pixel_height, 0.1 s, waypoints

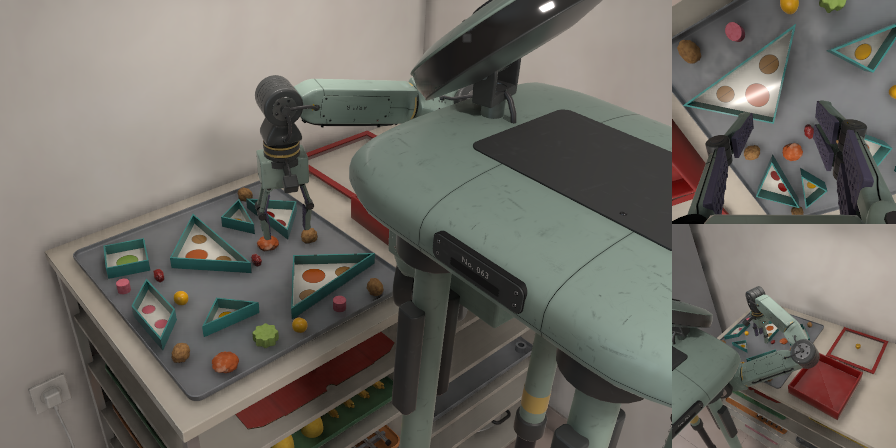R -99 721 1085, 0 100 0, -97 0 -25, 64. Base. Camera 868, 0 55 83, 100 1 0

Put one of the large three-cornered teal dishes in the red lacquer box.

R290247091500509500456 B500500500
